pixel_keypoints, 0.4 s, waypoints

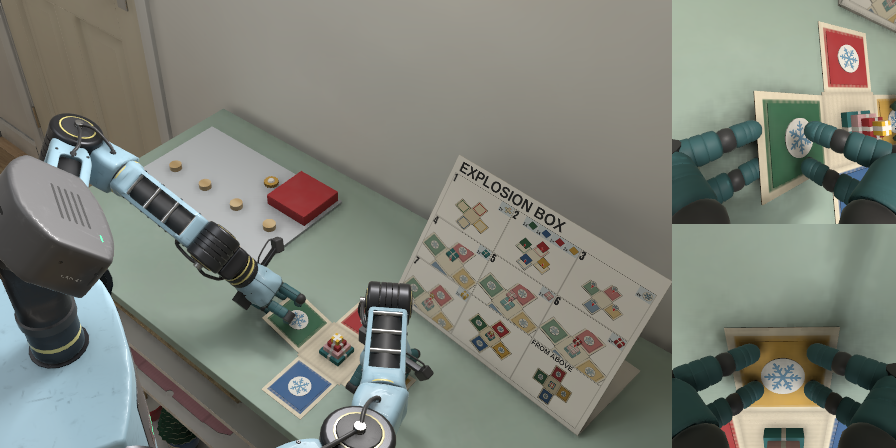R 82 284 1343, 0 73 68, -66 52 -55, 35, tips 19 -26 111, 19 26 111, -19 25 111, -19 -26 111. L -85 164 1436, 55 56 62, 64 19 -74, 31, tips 19 23 109, 19 -25 109, -19 -23 109, -19 23 109. Base. Camera 1121, 0 -73 -68

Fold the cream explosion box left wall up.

R549681504556730505535762503t500499501i500504502m500506503r500497502 L421567493466622499449618492t500500500i500507498m500501499r500500500 B500500500
